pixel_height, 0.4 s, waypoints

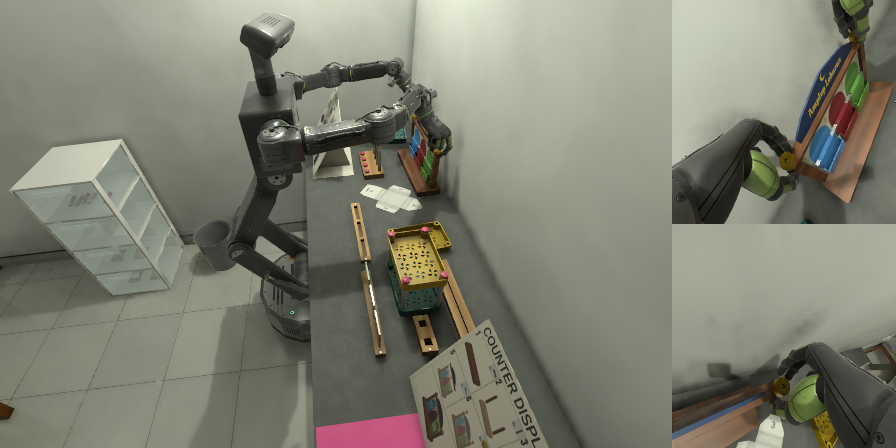R 332 720 1124, -1 100 -1, 77 0 -64, 33, tips 15 23 124, 24 71 125, 6 72 125, -10 40 66, -22 39 60. L 295 720 1421, 0 100 0, -91 0 42, 32, tips 15 -23 124, 24 -71 125, 7 -71 126, -10 -40 65, -22 -39 59. Base. Camera 925, -6 69 72, 100 8 0

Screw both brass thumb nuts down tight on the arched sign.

R436149205501416501501t500500500i500500500m500500501r500500500l500500500 L414114206499416501501t500500500i500500500m500500500r500500500l500500499 B500500500
